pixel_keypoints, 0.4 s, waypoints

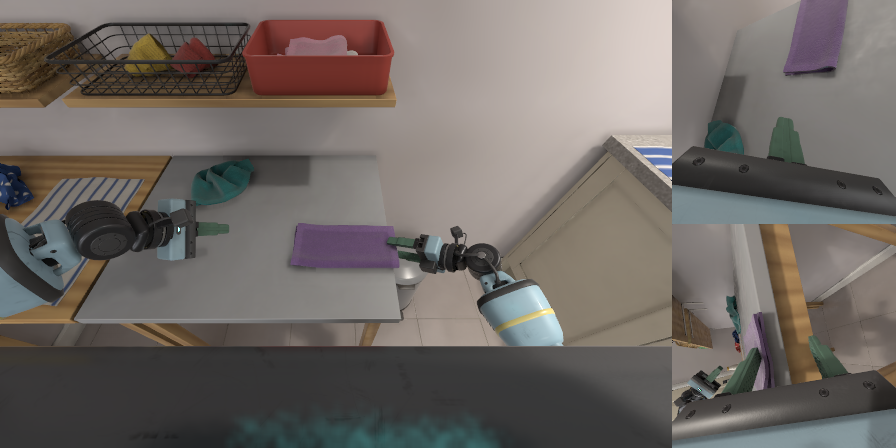R 166 66 707, -78 -10 61, 48 54 69, 67. L -254 11 578, 51 1 86, 0 100 -1, 0. Base. Head 0 52. Camera 581, 0 -62 -79

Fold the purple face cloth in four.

R606543489555522495564542486 L328507500 B500500500 E500500
